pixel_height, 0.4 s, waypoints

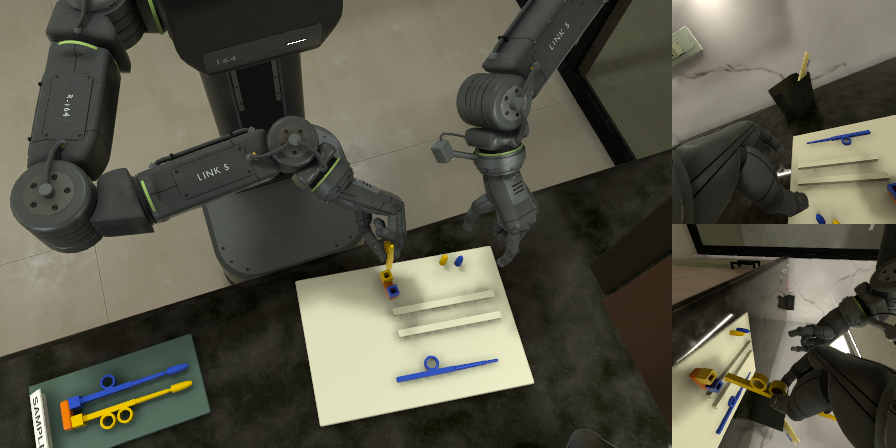R 77 764 295, 23 60 -77, 97 -16 16, 0, tips 13 31 104, 14 48 105, 6 37 56, -8 35 49, -18 34 45. L 213 758 307, -18 96 -23, -59 8 80, 36, tips 13 -6 104, 12 -72 105, 5 -36 62, -8 -34 56, -18 -33 50. Base. Camera 898, 0 91 40, 100 0 0

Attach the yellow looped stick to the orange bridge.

R389247128478480513500t501505498i500495498m500500500r500500500l500500499 L485242140500502499501t500500500i500500500m500500500r500500500l500500500 B500500500
